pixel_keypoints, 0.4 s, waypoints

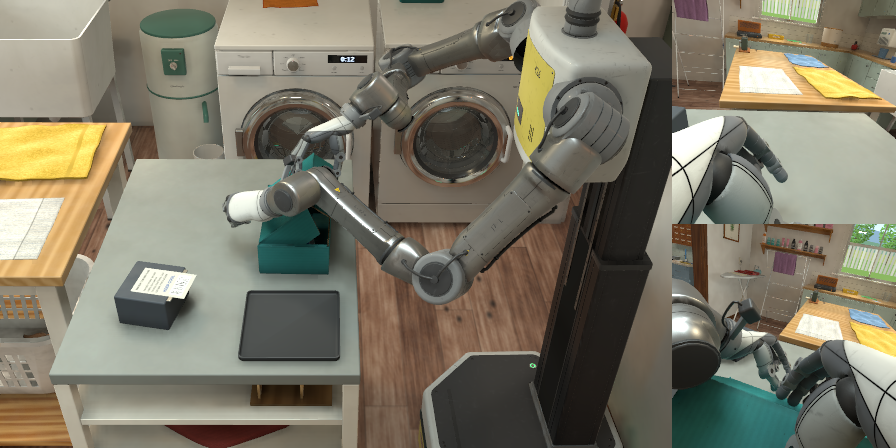R -44 -105 1697, -14 98 17, -99 -12 -9, 55, tips 13 15 134, 25 85 135, 7 87 136, -11 94 131. L -205 -28 1723, -6 21 98, 100 -5 8, 27, tips 14 -20 134, 16 -81 135, 7 -47 80, -11 -43 72. Base. Camera 1084, 0 -81 -59

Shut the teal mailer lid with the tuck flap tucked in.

R499363505494444507466430503t500504500i500498500m499497500r500500500 L407462500421480500398481500t500500500m500499500r500501499 B500500500
